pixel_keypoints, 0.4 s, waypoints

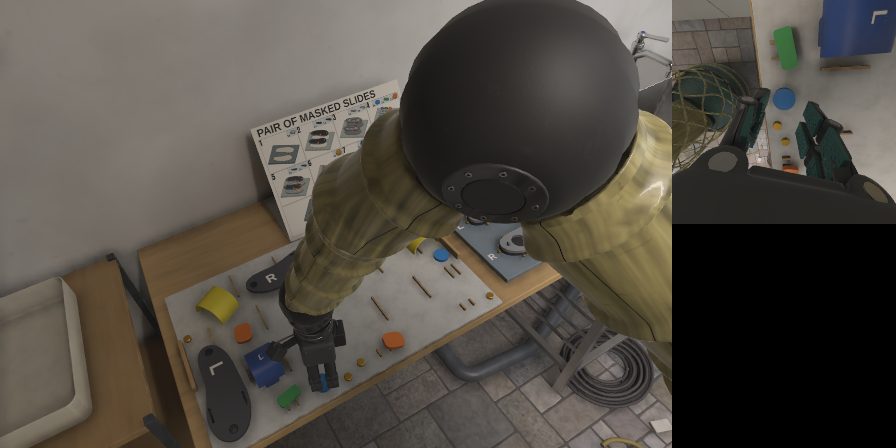R -26 269 834, 7 69 72, -16 -70 70, 46. Base. Camera 853, -7 -70 -71

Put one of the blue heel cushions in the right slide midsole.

R479682538487753534483705533 B500500500
